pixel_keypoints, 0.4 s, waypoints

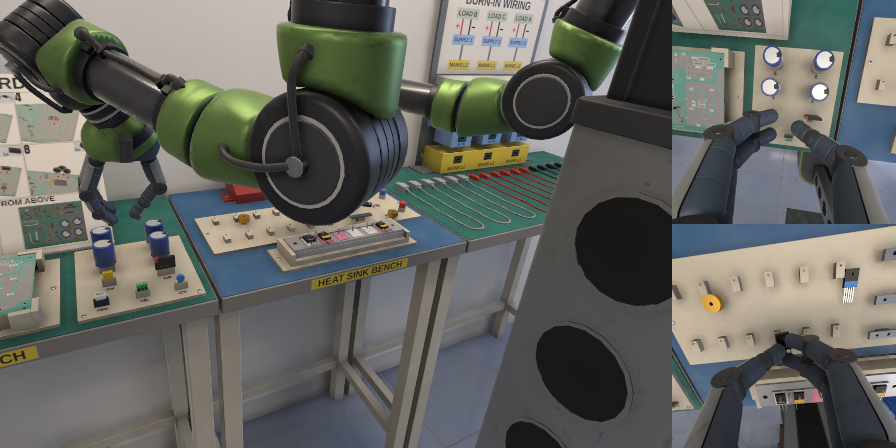R -77 -42 842, -8 90 44, 89 -14 44, 0, tips 0 -7 145, 12 10 147, -12 5 145. L -300 -20 621, -26 79 56, 86 -7 51, 14, tips 0 16 146, 12 -15 147, -12 -15 147. Base. Camera 392, 7 -90 -43

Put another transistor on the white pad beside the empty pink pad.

R510380451498477451511475454t500504498i500495498m500499500 L287363500303476502272479498t500500500i500500500m500500500 B500500500
